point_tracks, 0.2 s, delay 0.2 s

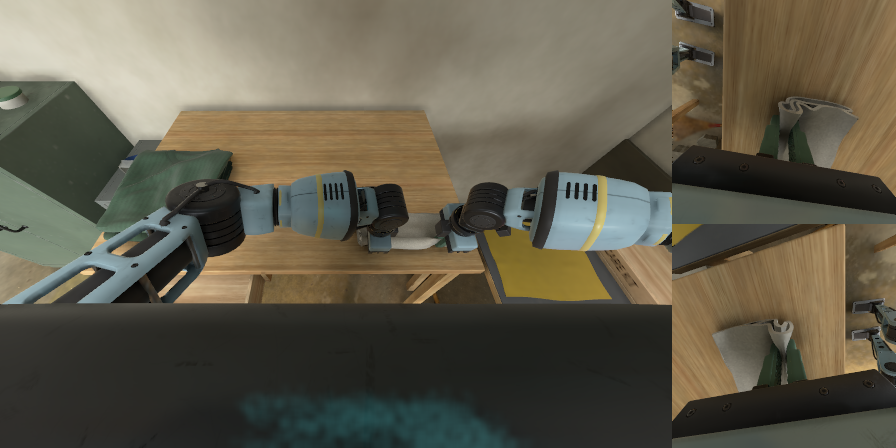R 290 48 626, 0 39 92, 2 92 -39, 9. L 100 49 626, 0 39 92, -1 -92 39, 13. Base. Head 0 57. Camera 1354, 0 -54 -84
0: (461.3, 223.2, 0.515)
1: (437.9, 235.2, 0.631)
2: (439.9, 245.0, 0.620)
10: (378.5, 223.9, 0.516)
11: (370.5, 235.0, 0.633)
12: (371.2, 246.2, 0.620)
base: (0.000, 0.000, 0.000)
head: (0.001, 1.001)

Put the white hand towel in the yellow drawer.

0: (465.3, 216.9, 0.498)
1: (441.1, 231.2, 0.613)
2: (442.8, 239.7, 0.604)
10: (379.7, 216.7, 0.501)
11: (371.0, 230.8, 0.616)
12: (371.7, 240.0, 0.606)
